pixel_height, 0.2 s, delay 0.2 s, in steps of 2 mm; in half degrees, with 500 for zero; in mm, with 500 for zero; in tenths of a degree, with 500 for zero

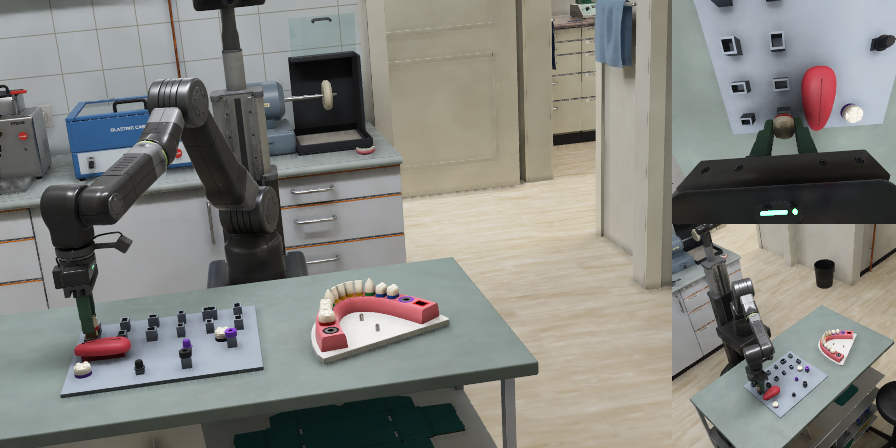R -508 629 1524, 0 100 1, 14 0 -99, 28. Base. Camera 1567, -3 30 95, 100 8 0

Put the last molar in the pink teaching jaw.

R106293496500509500491 B500500500
